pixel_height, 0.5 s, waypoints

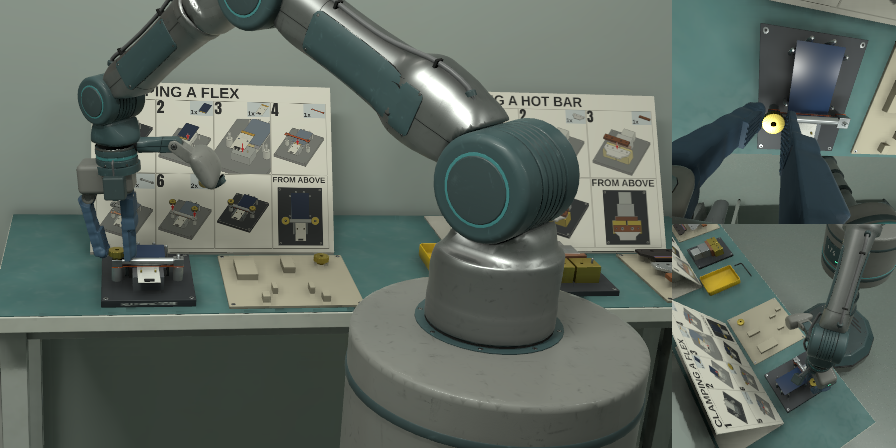R -285 666 1624, 9 100 0, 100 -9 0, 25. Camera 727, 2 34 94, 100 -7 0

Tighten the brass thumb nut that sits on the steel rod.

R118252062500640501485
